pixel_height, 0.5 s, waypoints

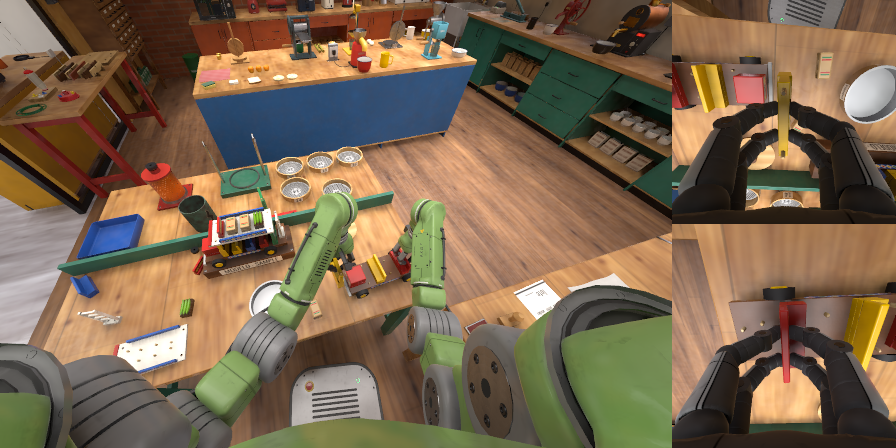R 256 744 404, -2 100 -1, -95 -2 -32, 2, tips 19 -8 146, 18 10 146, -18 11 146, -18 -7 146. L 0 633 323, 0 100 -1, -94 0 -33, 5, tips 18 10 145, 18 -11 146, -18 -11 146, -18 10 146. Base. Camera 838, 0 80 60, 100 0 0

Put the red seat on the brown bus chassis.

R404256096500500500498t500527483i500458470m500459471r500538472 L335262205500500500495t500473483i500541471m500539472r500461473 B500500500
